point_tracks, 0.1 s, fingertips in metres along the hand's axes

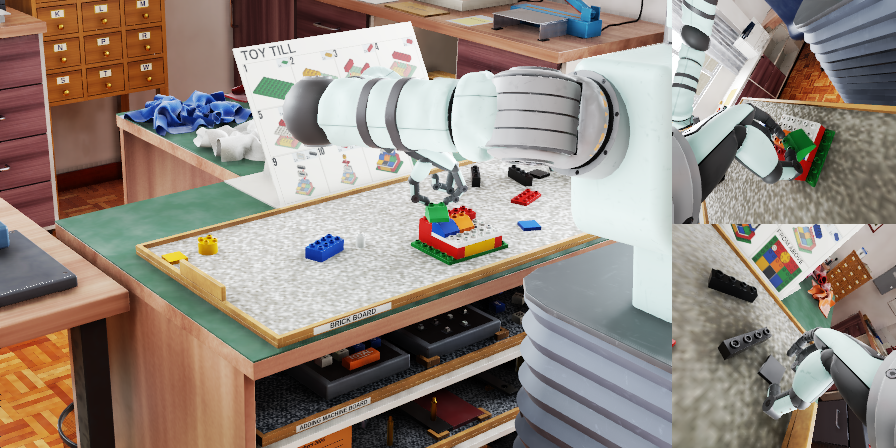R 392 -107 2156, -1 93 37, -66 -29 69, 30, tips 13 10 91, 13 69 91, 5 37 62. L 159 -29 1776, -2 93 36, -99 3 -13, 12, tips 15 -22 91, 14 -55 91, 5 -37 54. Camera 723, 1 -93 -37
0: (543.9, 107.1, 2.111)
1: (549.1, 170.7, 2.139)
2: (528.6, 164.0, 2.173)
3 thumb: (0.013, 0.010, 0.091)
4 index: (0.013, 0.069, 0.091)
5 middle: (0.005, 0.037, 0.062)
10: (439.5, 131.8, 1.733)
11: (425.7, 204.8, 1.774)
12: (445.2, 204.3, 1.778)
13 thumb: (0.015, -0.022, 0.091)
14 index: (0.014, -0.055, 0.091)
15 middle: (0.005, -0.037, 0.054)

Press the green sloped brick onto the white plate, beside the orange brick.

0: (544.0, 107.1, 2.111)
1: (548.9, 170.7, 2.139)
2: (528.6, 164.1, 2.173)
3 thumb: (0.013, 0.010, 0.090)
4 index: (0.013, 0.068, 0.091)
10: (460.9, 126.9, 1.757)
11: (451.2, 199.4, 1.797)
12: (462.3, 197.9, 1.805)
13 thumb: (0.014, -0.024, 0.089)
14 index: (0.015, -0.050, 0.089)
